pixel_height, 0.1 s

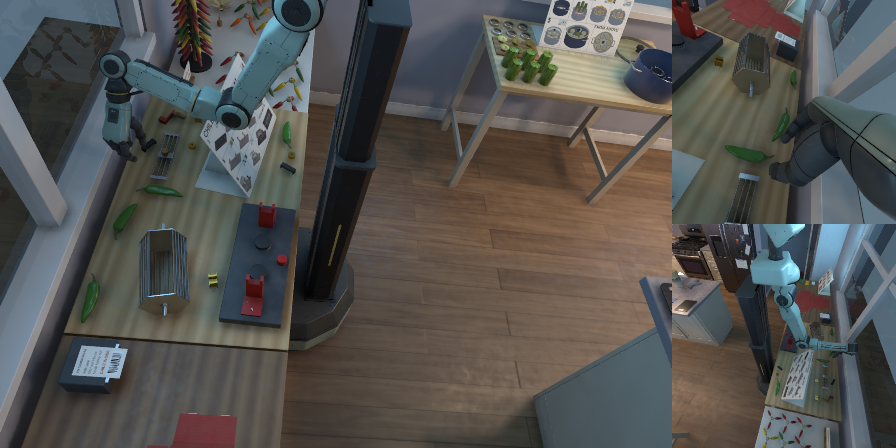R -445 1164 1033, 20 97 15, -26 20 -94, 24, tips 19 26 149, 20 86 150, 8 53 90, -13 48 80. Base. Camera 1352, 12 81 57, 99 -15 0

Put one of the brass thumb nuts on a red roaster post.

R138138169498501496499t500500500i500500500m500500500r500500500
